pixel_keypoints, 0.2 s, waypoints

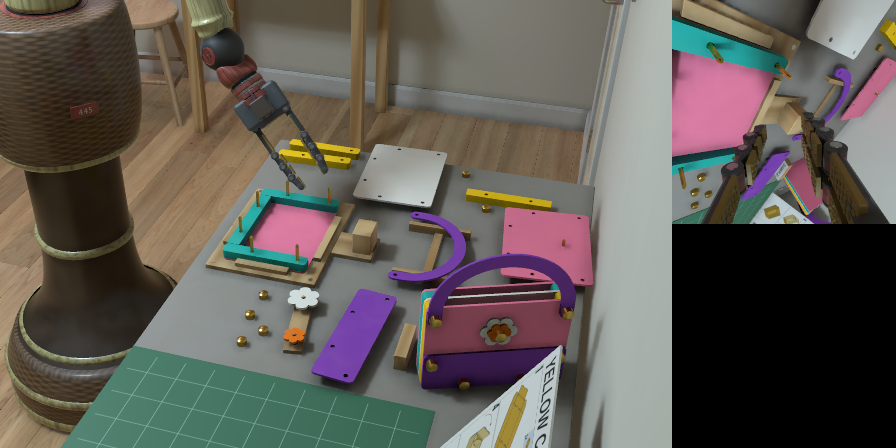R -51 -98 1630, 58 81 8, 82 -57 -8, 40. Base. Camera 973, 0 -82 -57

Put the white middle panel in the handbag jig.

R439334520470419520492387513 B500500500
